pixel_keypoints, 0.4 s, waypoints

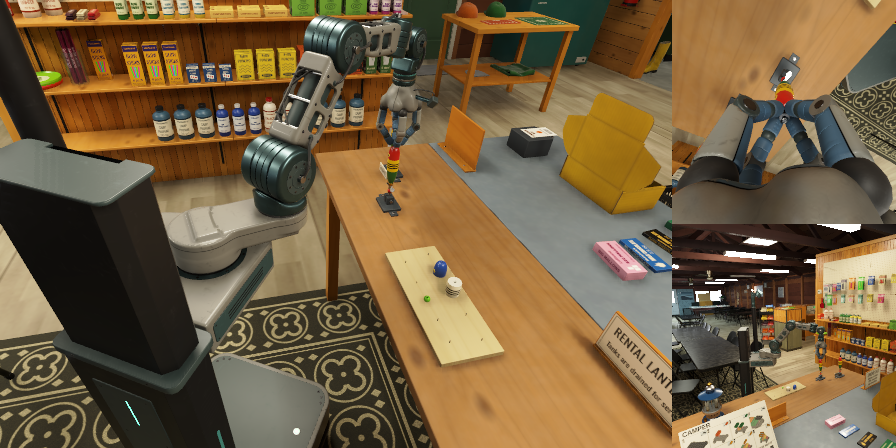R 173 -242 1146, -2 80 61, -100 -1 -2, 11, tips 0 -14 158, 15 0 158, 0 17 158, -15 0 158. Base. Camera 1505, 2 -80 -60

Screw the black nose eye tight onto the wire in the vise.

R564311501562374495557371506t500510493i482500489m500480489r519500489 B500500500
